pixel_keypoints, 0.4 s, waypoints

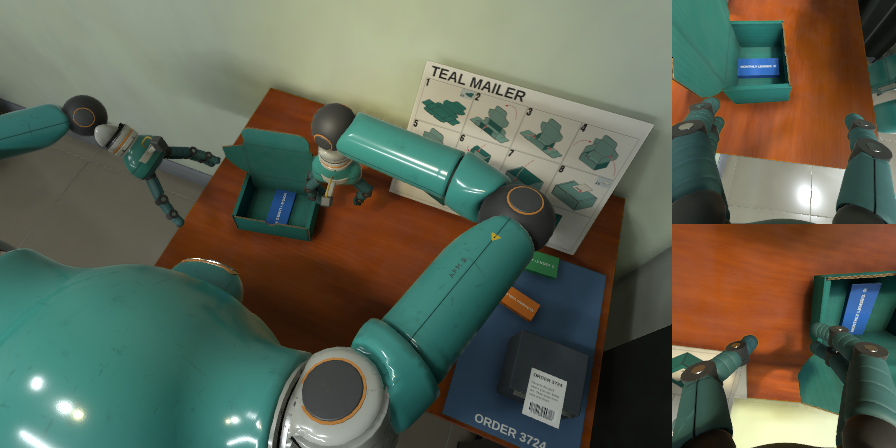R 5 -55 908, 3 41 91, -98 -16 11, 59, tips 0 -38 145, 12 37 147, -12 37 146. L -289 -72 921, 69 52 51, -31 84 -45, 126, tips 0 78 144, 12 -77 145, -12 -76 145. Base. Camera 1644, -1 -46 -89

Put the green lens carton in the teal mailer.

R585429473597493465561459485t500500500i500500500m500501500 L307395500343491500375406500t500500500i500499499m500500500
